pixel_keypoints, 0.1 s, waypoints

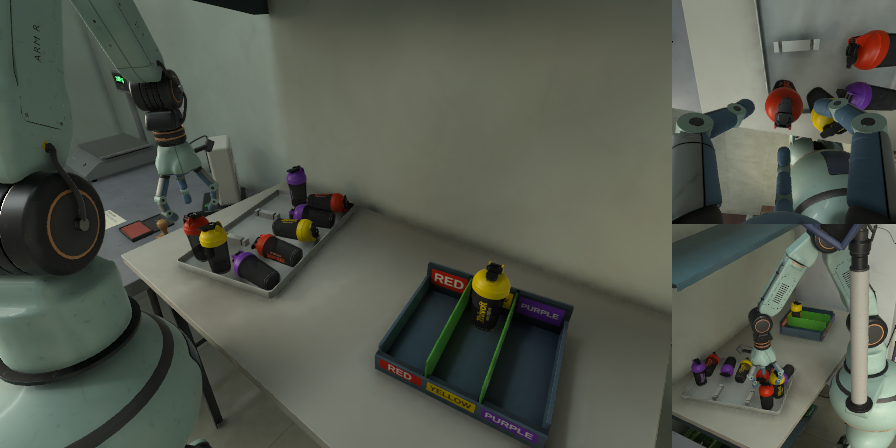R -330 -41 828, 5 86 51, 49 42 -76, 76, tips 0 -46 146, 40 23 146, -40 23 146. Base. Camera 516, -5 -86 -51

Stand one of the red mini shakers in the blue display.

R340398501353459507357488497t500500500i500500500m500500500 B500500500
